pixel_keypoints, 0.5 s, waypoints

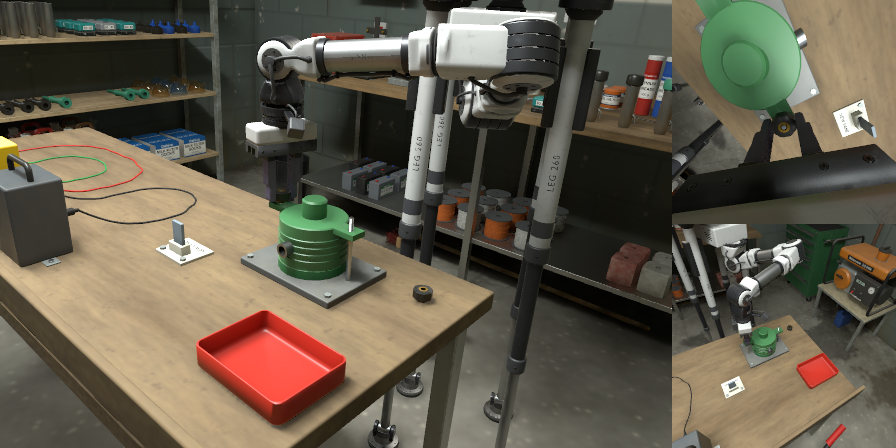R -95 -56 951, -5 92 40, -84 18 -52, 31. Base. Camera 455, 5 -92 -40

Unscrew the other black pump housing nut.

R445349501461447502429454500 B500500500
